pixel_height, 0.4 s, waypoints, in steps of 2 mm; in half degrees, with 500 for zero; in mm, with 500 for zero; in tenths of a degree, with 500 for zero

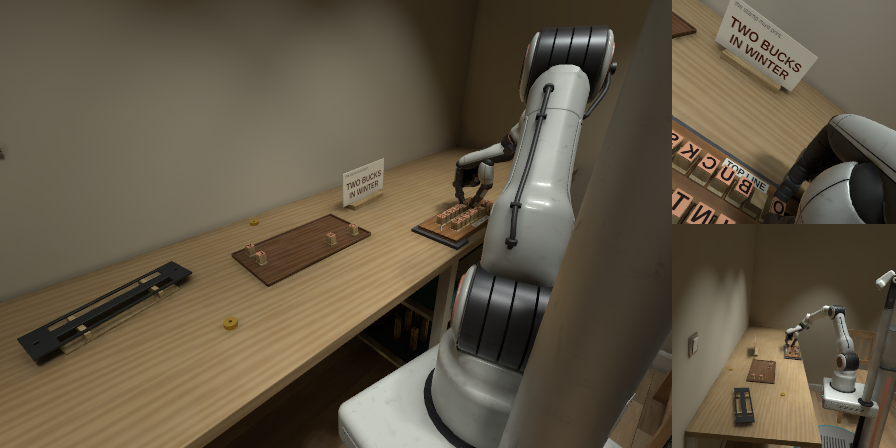R 400 418 959, -3 100 3, -66 -4 75, 3, tips 22 49 176, 22 84 177, 9 64 89, -14 61 80, -31 59 72. Base. Camera 1264, -1 46 89, 100 2 0

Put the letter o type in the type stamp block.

R466199423500500500498t500499500i500501500m500500500r500500500l501500500 B500500500
